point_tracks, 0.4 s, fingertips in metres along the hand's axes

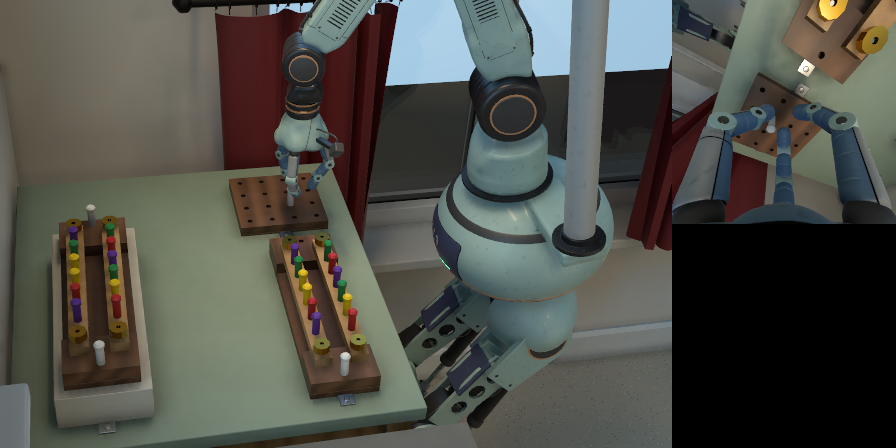R -66 -73 1886, -5 81 58, -97 10 -22, 25, tips 0 -21 146, 18 10 146, -18 10 146. Base. Camera 1155, 5 -81 -59
0: (300.8, 125.7, 1.817)
1: (311.0, 181.9, 1.891)
2: (286.6, 184.1, 1.881)
3 thumb: (0.000, -0.021, 0.146)
4 index: (0.018, 0.010, 0.146)
5 middle: (-0.018, 0.010, 0.146)
base: (0.000, 0.000, 0.000)

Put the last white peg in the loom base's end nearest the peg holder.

0: (292.4, 119.2, 1.862)
1: (302.2, 173.5, 1.938)
2: (278.6, 176.5, 1.926)
3 thumb: (0.000, -0.022, 0.146)
